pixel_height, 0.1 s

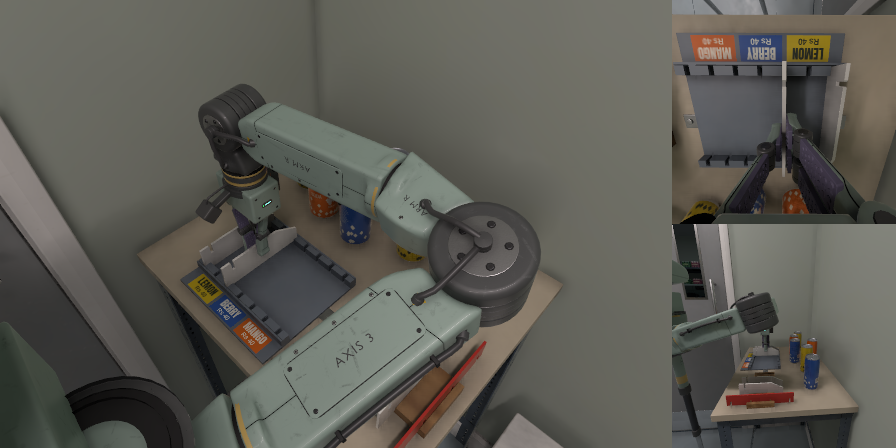R -136 583 515, 0 100 -1, -71 0 70, 3. Base. Camera 645, -1 72 69, 100 1 0

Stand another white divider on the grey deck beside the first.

R260245056500500500497 B500500500
